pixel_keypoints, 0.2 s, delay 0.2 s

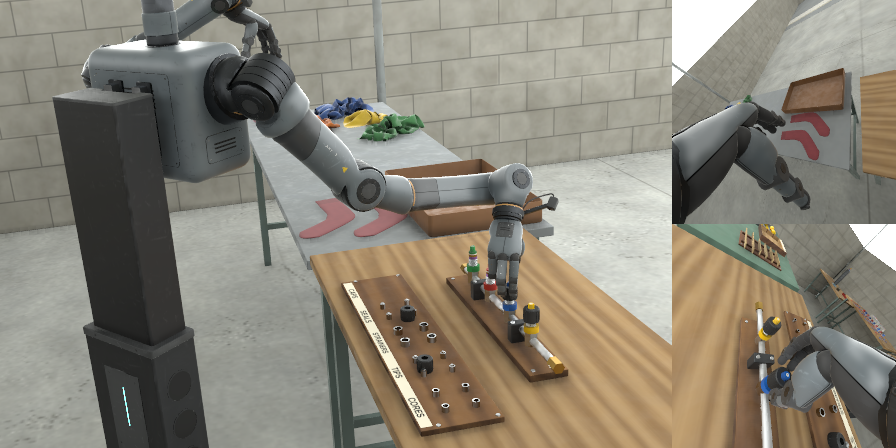R 365 129 1758, 6 94 33, -35 33 -88, 39, tips 17 19 124, 26 74 124, 6 75 124, -13 40 67. L -196 -430 2168, 7 94 34, -61 31 -73, 96, tips 17 13 122, 29 -106 123, 6 -107 125, -18 -107 121. Base. Camera 841, -7 -94 -34

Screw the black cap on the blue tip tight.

R673510500671582501674600499t500500500i500499500m500500500r500500499 L419179500 B500500500
